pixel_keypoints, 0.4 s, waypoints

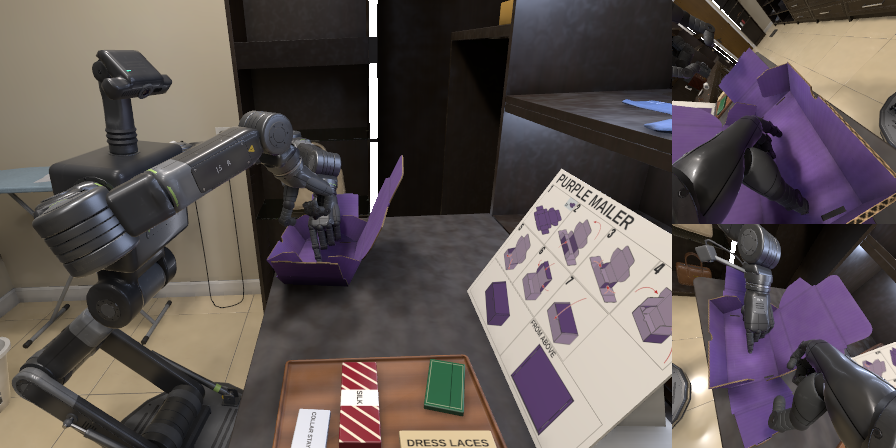R -64 0 852, -7 92 38, 74 -21 64, 27, tips 16 17 107, 16 76 107, 6 43 74, -10 40 67, -21 39 60. L -33 68 1059, 13 92 37, 13 -39 91, 70, tips 15 13 123, 15 -101 125, 6 -44 75, -10 -40 66, -21 -39 60. Base. Camera 484, -4 -92 -39

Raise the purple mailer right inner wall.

R471411495459499500477492500t500500500i500500500m500500500r500500499l500500500 L479481502489534500484556515t500500500i502509502m500499500r500500500l500500500 B500500500
